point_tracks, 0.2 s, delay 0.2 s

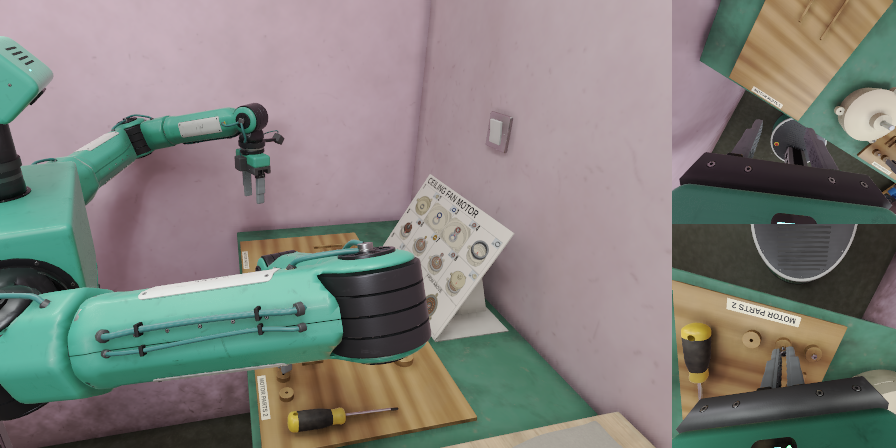R -103 276 860, -3 91 41, -62 -34 71, 8. L -225 -79 1192, -4 91 40, 60 34 -72, 62. Base. Camera 651, 2 -91 -41
0: (281.6, 312.1, 0.810)
1: (286.9, 366.3, 0.850)
2: (279.3, 358.3, 0.870)
10: (251.3, 151.2, 1.144)
11: (260.2, 198.6, 1.163)
12: (246.3, 189.9, 1.221)
base: (0.000, 0.000, 0.000)

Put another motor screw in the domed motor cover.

0: (293.3, 276.3, 0.822)
1: (297.1, 331.7, 0.861)
2: (291.2, 324.2, 0.882)
10: (251.2, 151.1, 1.143)
11: (260.1, 198.5, 1.162)
12: (246.2, 189.8, 1.221)
